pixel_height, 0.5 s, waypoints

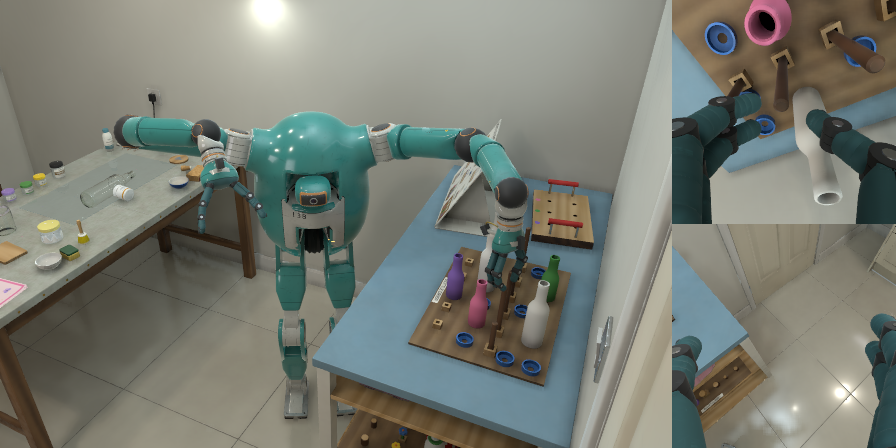R -255 689 1176, 31 65 -70, -91 0 -41, 126, tips 0 -75 146, 12 74 147, -12 74 147. L 414 855 1148, 7 99 -10, 83 0 56, 35, tips 0 26 145, 12 -25 146, -12 -26 146. Base. Camera 1037, -1 51 86, 100 1 0

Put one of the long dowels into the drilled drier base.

R231218348t500500500i500500500m500500500 L504289151501500500499t500501500i500500501m500500500 B500500500
